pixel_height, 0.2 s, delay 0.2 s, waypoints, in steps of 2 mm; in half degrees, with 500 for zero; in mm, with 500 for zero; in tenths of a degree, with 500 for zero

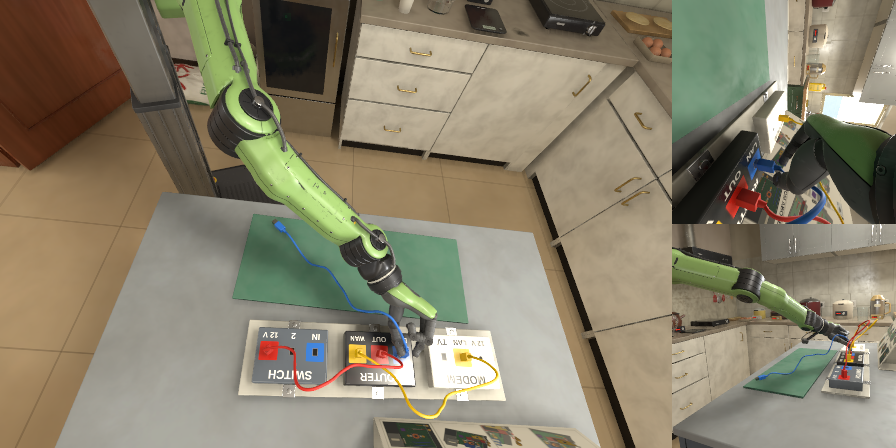R 215 600 85, 0 55 -83, 100 -3 -2, 5, tips 15 32 124, 16 61 126, 6 44 71, -10 40 64. Base. Camera 1538, 11 86 50, 99 -12 0

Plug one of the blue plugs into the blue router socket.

R407347468500500500496t500507500i501489499m501500503r499500502 B500500500
